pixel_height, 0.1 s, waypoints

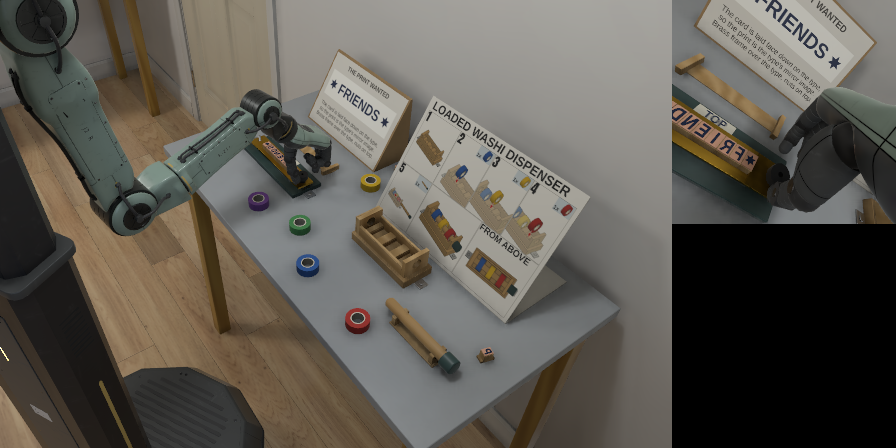R -62 948 1189, 0 100 -1, 82 1 58, 27, tips 12 21 149, 20 81 150, 8 52 90, -13 48 80. Base. Camera 996, 1 69 73, 100 -1 0

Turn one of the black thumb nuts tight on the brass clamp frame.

R296170048502500500487t511514499i500500500m500501499r500500500 B501500500
